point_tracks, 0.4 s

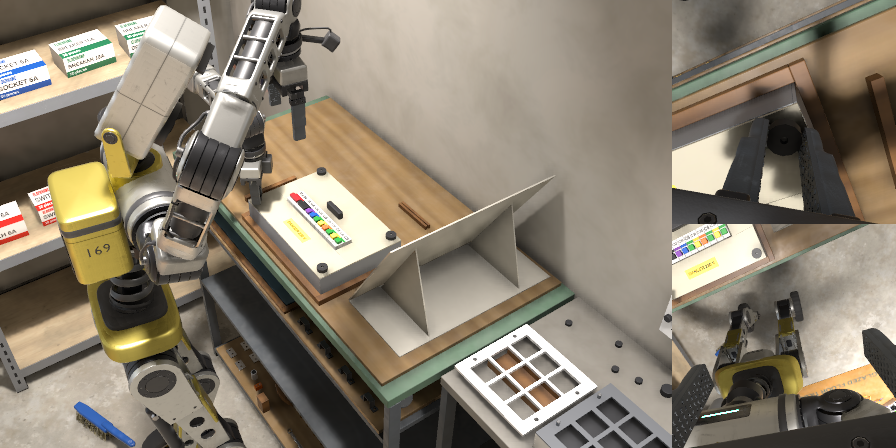R -86 -190 1365, 3 75 66, 40 59 -70, 110. L -192 -69 1899, 3 76 65, 5 -65 75, 24. Base. Camera 1281, -3 -75 -66
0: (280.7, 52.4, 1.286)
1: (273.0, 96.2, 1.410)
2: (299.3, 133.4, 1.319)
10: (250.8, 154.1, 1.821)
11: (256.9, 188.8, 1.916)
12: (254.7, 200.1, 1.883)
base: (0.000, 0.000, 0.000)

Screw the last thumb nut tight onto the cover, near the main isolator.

0: (280.6, 52.2, 1.286)
1: (272.9, 96.1, 1.410)
2: (299.2, 133.3, 1.319)
10: (250.4, 154.1, 1.821)
11: (260.0, 187.2, 1.920)
12: (250.8, 201.7, 1.878)
